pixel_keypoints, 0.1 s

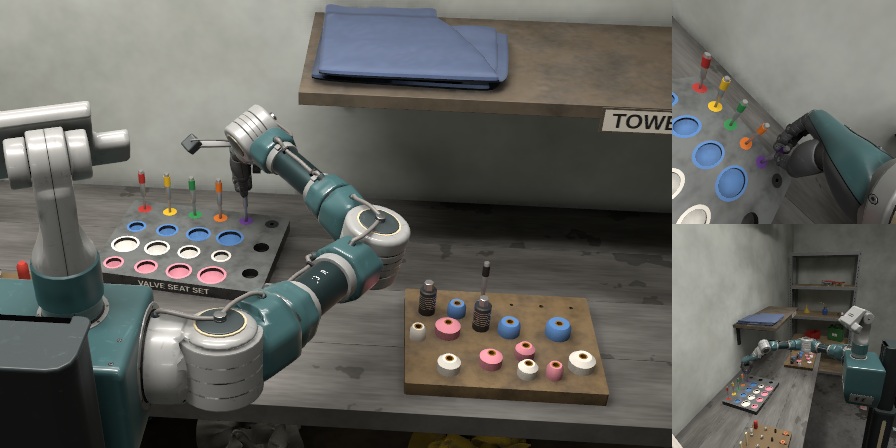R -170 -67 1800, -1 76 65, -15 -64 75, 2, tips 16 39 124, 24 54 125, 5 58 125, -10 42 58, -22 41 53. Base. Camera 1058, 2 -83 -56

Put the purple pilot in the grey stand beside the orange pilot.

R404366501408450502407442499r500500500l501500500
